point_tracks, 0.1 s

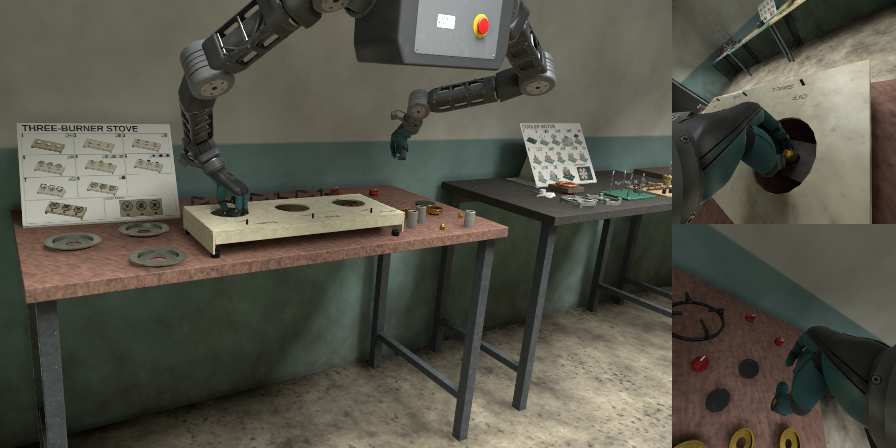R 208 -214 1949, -6 96 27, -25 -27 93, 16, tips 17 25 106, 17 69 107, 6 43 75, -10 41 66. L -287 -13 1580, -6 96 28, -95 -13 27, 0, tips 6 -42 121, 24 -55 125, 7 -52 124, -10 -43 56. Base. Camera 490, 6 -96 -27
0: (399.7, 123.7, 1.917)
1: (398.4, 160.4, 1.932)
2: (394.7, 158.6, 1.965)
3: (0.017, 0.025, 0.106)
4: (0.017, 0.069, 0.107)
5: (0.006, 0.043, 0.075)
6: (-0.010, 0.041, 0.066)
10: (230.4, 175.1, 1.546)
11: (226.9, 217.7, 1.582)
12: (233.5, 218.6, 1.577)
13: (0.006, -0.042, 0.121)
14: (0.024, -0.055, 0.125)
15: (0.007, -0.052, 0.124)
16: (-0.010, -0.043, 0.056)
base: (0.000, 0.000, 0.000)

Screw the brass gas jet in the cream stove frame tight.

0: (399.4, 123.7, 1.916)
1: (398.1, 160.5, 1.931)
2: (394.3, 158.7, 1.965)
3: (0.017, 0.026, 0.106)
5: (0.006, 0.043, 0.074)
10: (229.2, 174.7, 1.545)
11: (225.4, 217.3, 1.581)
12: (231.7, 218.5, 1.574)
13: (0.017, -0.055, 0.117)
14: (0.021, -0.044, 0.121)
15: (0.006, -0.045, 0.120)
16: (-0.010, -0.042, 0.056)
